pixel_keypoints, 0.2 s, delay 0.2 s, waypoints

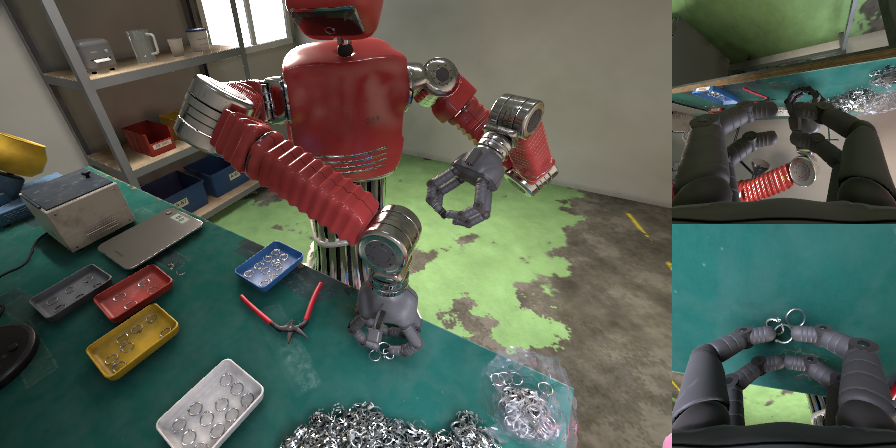R 89 211 593, 6 81 58, -94 -15 30, 14, tips 18 -15 131, 18 15 131, -18 6 131, -18 -6 131. L 210 -10 648, -56 83 6, 59 44 -68, 13, tips 19 15 130, 18 -14 130, -18 -15 130, -18 15 131. Camera 1207, -6 -81 -58

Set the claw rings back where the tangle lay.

R549602511553672514542669505t500503499i500496498m500498499r500502499 L641413499614497497597484503t500501500i500499500m500500500r500500500
